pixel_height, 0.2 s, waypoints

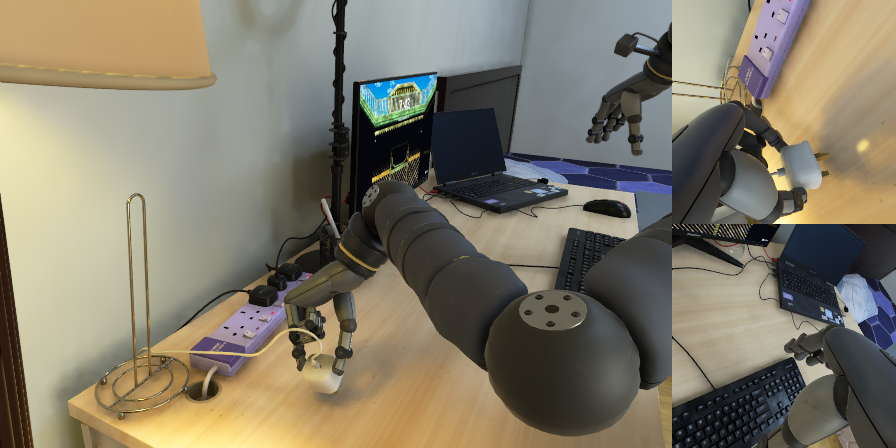R 520 161 912, 0 100 0, -16 0 99, 96, tips 15 -12 123, 21 106 124, 4 106 125, -13 107 122, -28 104 102. L -13 392 545, -1 88 -48, 87 -23 -44, 24, tips 15 -20 125, 15 -74 126, 6 -44 65, -10 -42 58, -22 -41 53. Camera 452, 1 34 94, 100 -2 0

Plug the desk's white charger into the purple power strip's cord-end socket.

R613141291 L315361059488491510485t501493499i501509499m500500499r500499500l500500500
